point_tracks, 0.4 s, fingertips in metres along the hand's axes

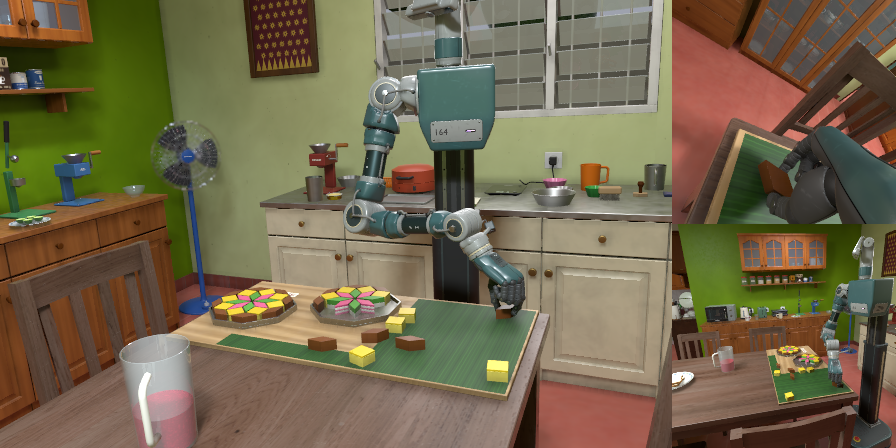R 401 199 1332, 7 97 23, 74 10 -67, 13, tips 15 27 125, 15 65 125, 6 44 74, -10 40 65, -21 39 59. Base. Camera 1302, -6 -97 -22
0: (505.6, 258.6, 1.305)
1: (499.1, 306.0, 1.343)
2: (512.0, 308.8, 1.321)
3 thumb: (0.015, 0.027, 0.125)
4 index: (0.015, 0.065, 0.125)
5 middle: (0.006, 0.044, 0.074)
6 ring: (-0.010, 0.040, 0.065)
7 little: (-0.021, 0.039, 0.059)
base: (0.000, 0.000, 0.000)

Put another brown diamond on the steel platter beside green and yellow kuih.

0: (496.5, 245.4, 1.307)
1: (493.7, 294.1, 1.337)
2: (502.0, 295.2, 1.326)
3 thumb: (0.015, 0.031, 0.124)
4 index: (0.015, 0.062, 0.125)
5 middle: (0.006, 0.044, 0.072)
6 ring: (-0.010, 0.041, 0.064)
7 little: (-0.021, 0.039, 0.058)
